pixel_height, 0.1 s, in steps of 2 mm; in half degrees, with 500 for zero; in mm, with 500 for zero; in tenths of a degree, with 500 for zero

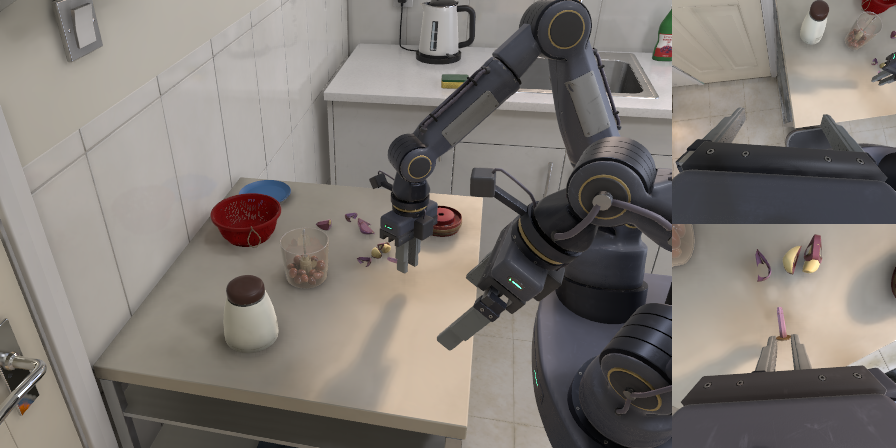R 114 689 950, 0 100 0, 73 0 69, 20. L 134 460 547, -49 84 24, 43 0 90, 110. Base. Camera 1610, -2 53 85, 100 3 0

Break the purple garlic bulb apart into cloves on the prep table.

R409269454500493500499 L464304575500500500500 B500500500
